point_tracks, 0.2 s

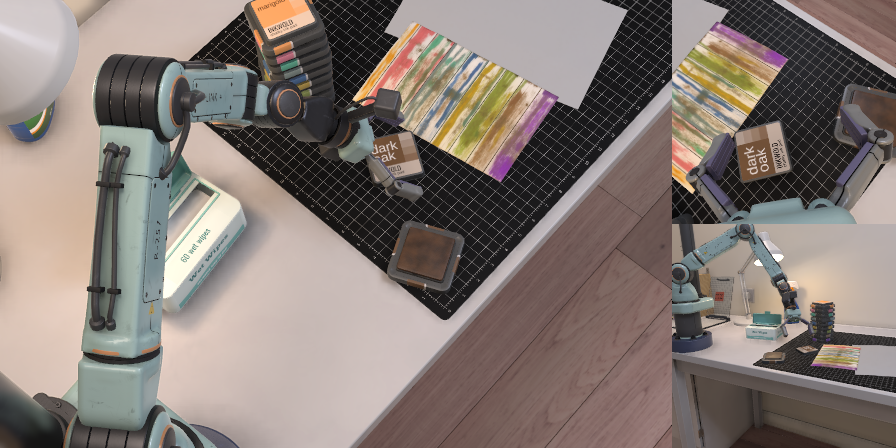R 84 -78 1242, 74 23 64, 17 85 -50, 92. Camera 1170, -7 -42 -91
0: (331.2, 125.8, 1.166)
1: (398.6, 116.7, 1.270)
2: (418.2, 196.4, 1.214)

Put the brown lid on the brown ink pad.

0: (311.3, 121.9, 1.178)
1: (377.1, 105.9, 1.282)
2: (399.0, 186.6, 1.232)
